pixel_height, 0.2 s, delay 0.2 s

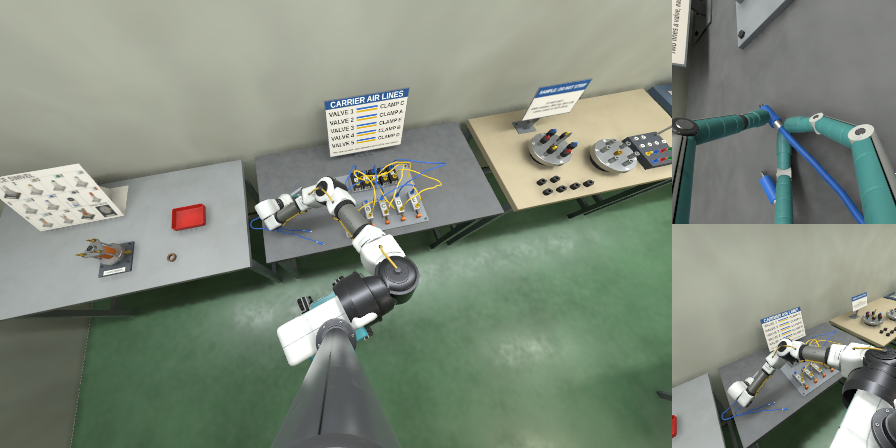R -167 1121 604, 52 62 59, -41 79 -46, 11, tips 0 -23 201, 6 3 199, -6 4 200. Base. Head -28 69. Camera 1139, 0 93 36, 100 0 0

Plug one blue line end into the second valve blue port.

R305194018500500500489t500513499i499500500m501498499 B500500500
